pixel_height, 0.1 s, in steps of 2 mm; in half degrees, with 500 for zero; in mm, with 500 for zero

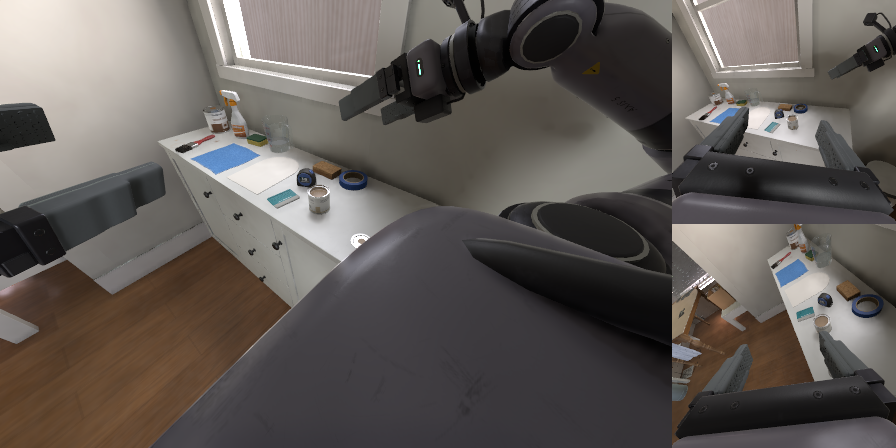R 55 111 384, -67 53 52, 72 28 64, 94. L -194 78 164, 26 16 95, 90 32 -30, 94. Camera 1289, 0 68 73, 100 0 0

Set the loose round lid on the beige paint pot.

R369115585500499499500 L084154605
